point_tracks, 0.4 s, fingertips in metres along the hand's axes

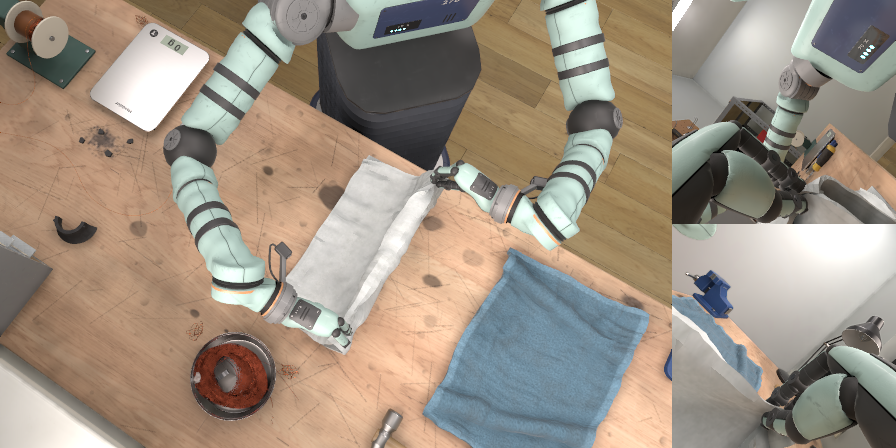R 13 179 893, 46 47 76, 74 27 -62, 0, tips 13 31 105, 19 41 105, 2 38 105. L 180 -81 969, -56 -5 83, 65 58 48, 0, tips 10 -26 106, 19 -36 103, 7 -40 106. Camera 1040, 0 -29 -96
0: (306.4, 306.9, 0.802)
1: (338.6, 330.7, 0.899)
2: (347.9, 335.6, 0.887)
3 thumb: (0.013, 0.031, 0.105)
4 index: (0.019, 0.041, 0.105)
5 middle: (0.002, 0.038, 0.105)
10: (491.8, 176.1, 0.870)
11: (440.6, 180.7, 0.973)
12: (434.2, 173.6, 0.964)
13 thumb: (0.010, -0.026, 0.106)
14 index: (0.019, -0.036, 0.103)
15 middle: (0.007, -0.040, 0.106)

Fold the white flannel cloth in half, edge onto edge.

0: (336.5, 327.2, 0.827)
1: (357.1, 344.3, 0.932)
2: (366.9, 349.6, 0.921)
3 thumb: (0.015, 0.051, 0.096)
4 index: (0.016, 0.028, 0.099)
5 middle: (0.004, 0.032, 0.101)
10: (498.8, 190.2, 0.896)
11: (454.0, 198.4, 1.006)
12: (447.0, 191.7, 0.999)
13 thumb: (0.015, -0.051, 0.096)
14 index: (0.016, -0.029, 0.099)
15 middle: (0.004, -0.031, 0.102)
